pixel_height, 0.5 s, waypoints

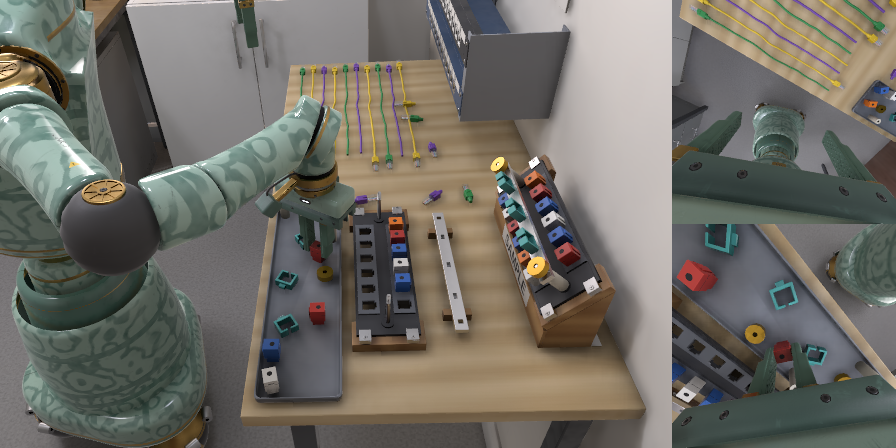R -53 591 612, -1 100 -1, -85 -1 52, 22. L -184 397 1004, 0 100 0, 27 0 -96, 110. Camera 625, -3 67 75, 100 4 0

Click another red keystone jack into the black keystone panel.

R322230074500527500479 L246027228
